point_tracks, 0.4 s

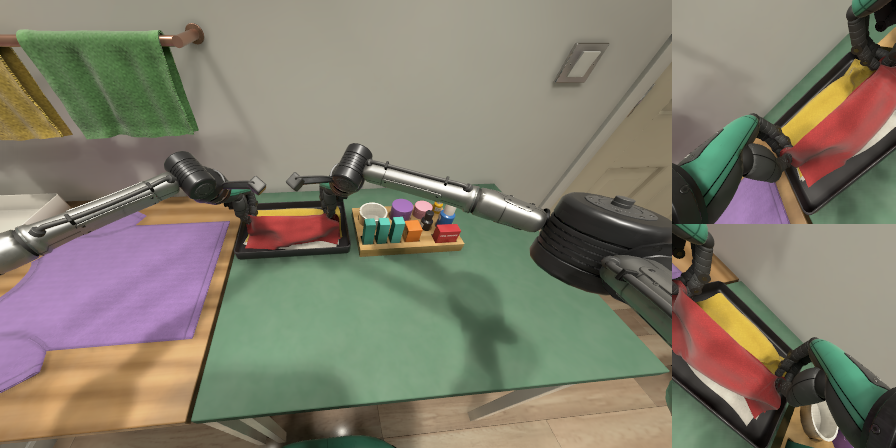R -16 -28 634, -1 72 70, -27 -68 69, 0, tips 16 43 122, 23 57 125, 5 54 123, -10 43 56, -22 42 51. L -220 -11 615, -2 72 70, -8 69 -72, 0, tips 16 -44 122, 24 -57 125, 6 -54 124, -10 -43 56, -22 -42 51. Base. Head -5 36. Camera 1280, 1 -71 -70
0: (328.6, 172.3, 0.550)
1: (329.8, 214.7, 0.627)
2: (327.9, 209.7, 0.641)
3: (0.016, 0.043, 0.122)
4: (0.023, 0.057, 0.125)
5: (0.005, 0.054, 0.123)
6: (-0.010, 0.043, 0.056)
7: (-0.022, 0.042, 0.051)
10: (234.4, 178.0, 0.532)
11: (245.9, 221.2, 0.608)
12: (248.5, 215.7, 0.623)
13: (0.016, -0.044, 0.122)
14: (0.024, -0.057, 0.125)
15: (0.006, -0.054, 0.124)
16: (-0.010, -0.043, 0.056)
17: (-0.022, -0.042, 0.051)
base: (0.000, 0.000, 0.000)
head: (-0.087, 0.630)

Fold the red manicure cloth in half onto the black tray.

0: (328.2, 173.4, 0.565)
1: (329.4, 214.7, 0.642)
2: (327.5, 209.8, 0.656)
3: (0.019, 0.065, 0.111)
4: (0.021, 0.045, 0.120)
5: (0.005, 0.046, 0.119)
6: (-0.010, 0.044, 0.056)
7: (-0.021, 0.041, 0.052)
10: (236.8, 179.6, 0.549)
11: (247.6, 221.4, 0.626)
12: (250.2, 216.1, 0.640)
13: (0.019, -0.065, 0.111)
14: (0.021, -0.043, 0.120)
15: (0.005, -0.044, 0.119)
17: (-0.021, -0.042, 0.051)
head: (-0.087, 0.628)
